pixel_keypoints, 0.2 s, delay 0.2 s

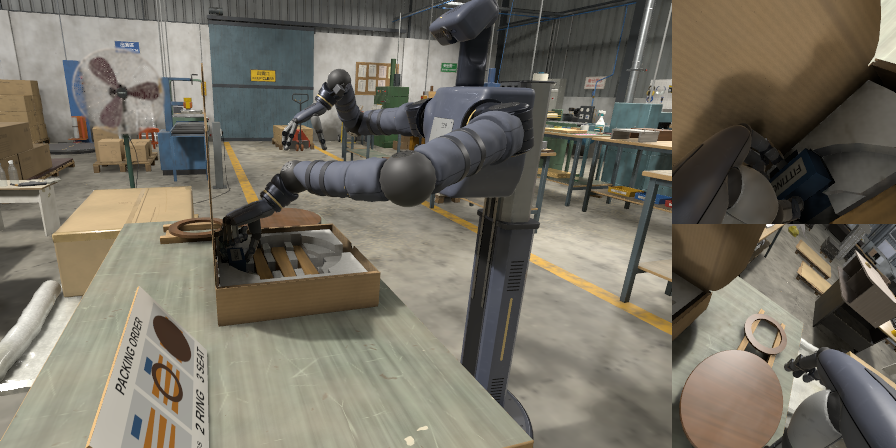R -95 -240 1307, -3 95 30, -98 3 -18, 96, tips 15 -12 123, 21 106 124, 4 106 125, -13 107 122, -28 104 102. L -223 70 945, -16 98 11, 94 12 31, 19, tips 15 -24 124, 15 -70 125, 6 -45 63, -10 -42 56, -22 -42 51. Base. Camera 428, 3 -95 -30

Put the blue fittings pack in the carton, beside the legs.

R469324500 L409474504406553501395552506t501485497i501514497m500500500r499501501l501501501
